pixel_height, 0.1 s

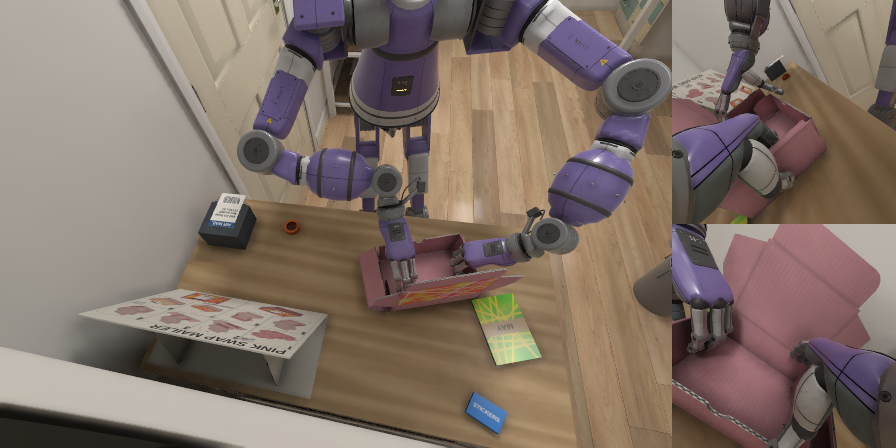R 88 766 351, 2 99 -12, 15 -12 -98, 96, tips 15 -30 113, 21 123 112, 4 124 114, -12 124 111. L 253 801 357, -13 99 1, 99 14 -8, 13, tips 15 -37 122, 21 -66 125, 4 -64 124, -12 -60 120. Base. Camera 828, -8 84 53, 100 10 0

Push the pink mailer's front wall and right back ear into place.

R395265058500501500500t500500500i500500500m500500500r500500500 L465264026500500500487t499494498i500504499m500502499r500501500 B500500500
